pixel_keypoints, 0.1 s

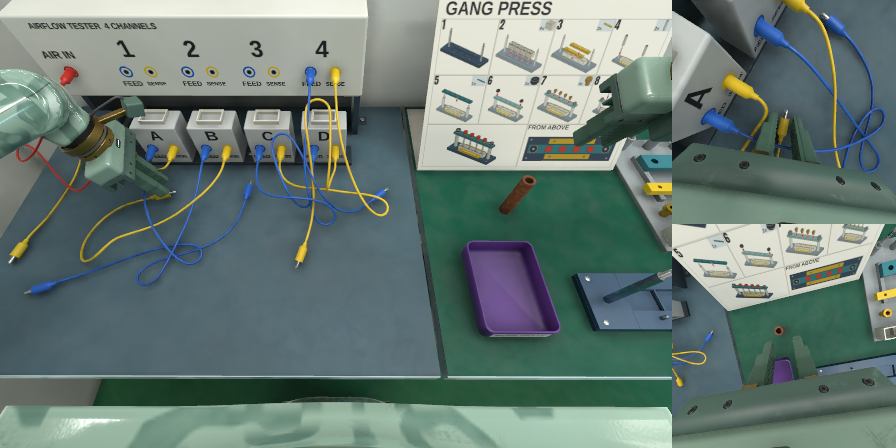R 340 -115 414, 0 18 98, 100 0 0, 26. L -331 -74 597, 33 40 85, 31 81 -50, 20. Base. Head 0 59. Camera 507, 0 -51 -86

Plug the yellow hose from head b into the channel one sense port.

R858280501 L264384508325456505325428509 B500500500
